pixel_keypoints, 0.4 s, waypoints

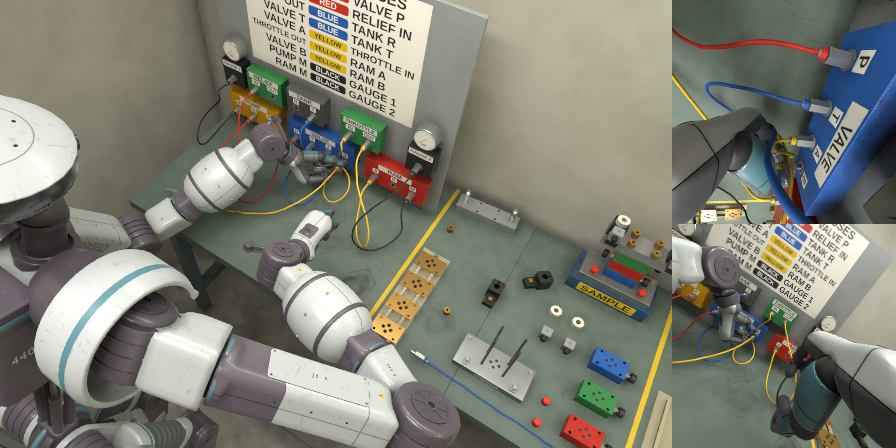R -35 35 1365, 22 25 94, 51 -85 11, 19, tips 24 31 133, 26 86 135, 9 55 93. L 4 -171 1583, 97 -4 26, 17 -66 -74, 1, tips 19 -42 152, 24 -72 155, 9 -56 79. Base. Camera 2067, 2 -59 -80

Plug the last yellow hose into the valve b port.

R473502500483526500489511500t500500500i500500500m500500500 L463413503502409505502414500t505478492i504523491m500500500 B500500500
